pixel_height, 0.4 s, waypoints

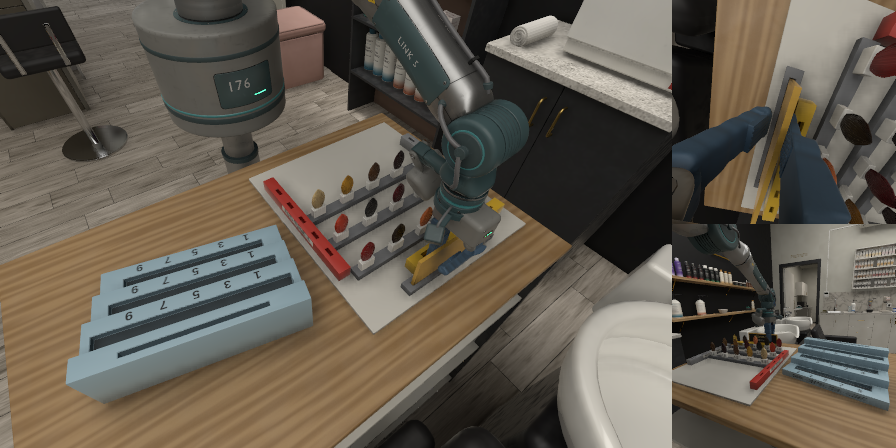R 185 493 351, 1 100 0, -57 0 82, 17. Base. Camera 551, 1 76 65, 100 -2 0

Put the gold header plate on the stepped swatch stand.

R435255058500500500483
